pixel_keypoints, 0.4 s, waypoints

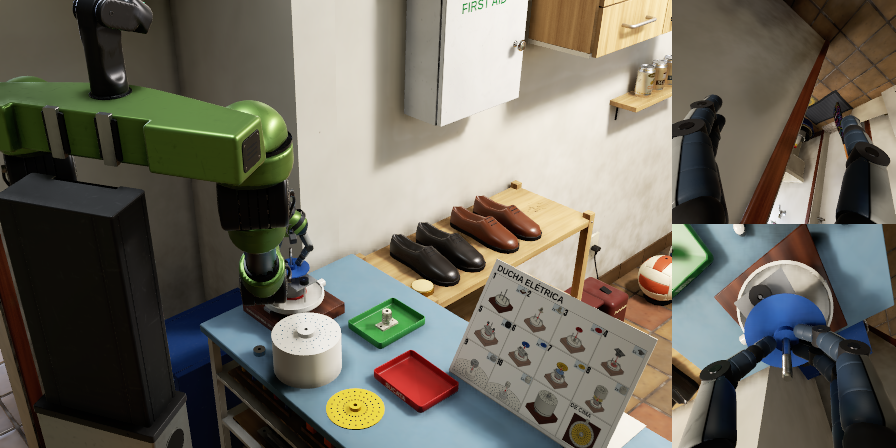R -117 101 2080, 1 87 49, -97 13 -20, 17, tips 0 -17 144, 12 19 146, -12 16 146. L -836 -44 2184, -20 56 81, -37 72 -59, 126, tips 0 75 145, 12 -74 147, -12 -74 147. Base. Camera 2129, -2 -87 -49

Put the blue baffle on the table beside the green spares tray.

R451457481458518481450520483t500510496i500491497m500491496 L196437500185503500216448500 B500500500
